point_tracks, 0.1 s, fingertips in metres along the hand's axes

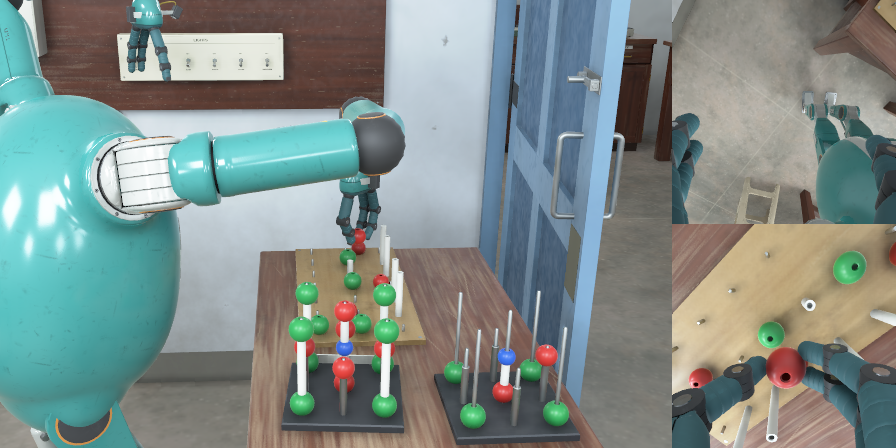R 41 19 1556, -1 94 34, 57 -28 77, 23, tips 0 -21 145, 12 19 147, -12 20 147. L -398 -332 1705, 0 94 34, 61 27 -75, 126, tips 0 75 145, 12 -74 147, -12 -74 147. Base. Camera 657, 1 -94 -34
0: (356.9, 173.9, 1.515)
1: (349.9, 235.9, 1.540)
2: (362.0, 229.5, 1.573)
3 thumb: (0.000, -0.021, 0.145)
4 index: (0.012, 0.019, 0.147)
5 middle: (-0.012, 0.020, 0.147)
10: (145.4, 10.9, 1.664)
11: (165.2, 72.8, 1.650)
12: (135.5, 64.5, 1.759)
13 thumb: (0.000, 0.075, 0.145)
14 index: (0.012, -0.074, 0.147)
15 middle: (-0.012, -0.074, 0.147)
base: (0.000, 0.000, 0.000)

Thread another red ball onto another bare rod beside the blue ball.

0: (369.8, 172.9, 1.465)
1: (364.2, 235.9, 1.495)
2: (372.4, 231.7, 1.516)
3 thumb: (0.000, -0.012, 0.142)
4 index: (0.012, 0.012, 0.145)
5 middle: (-0.012, 0.013, 0.145)
10: (145.5, 11.0, 1.664)
11: (165.2, 72.9, 1.650)
12: (135.5, 64.5, 1.759)
